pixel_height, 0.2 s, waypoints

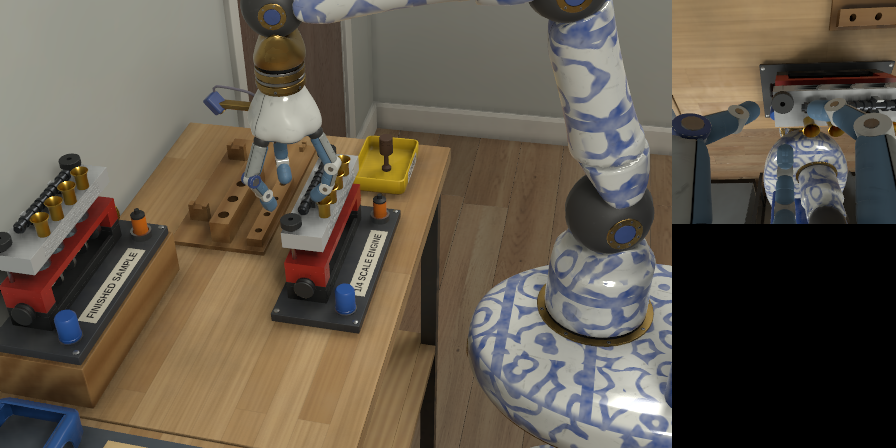R -91 681 999, 0 100 0, 72 0 69, 52, tips 0 -35 147, 30 16 146, -28 18 146. Base. Camera 872, -3 60 80, 100 5 0

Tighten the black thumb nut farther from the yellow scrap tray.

R305161225500457500535t500482500i516511500m482509500 B500500500
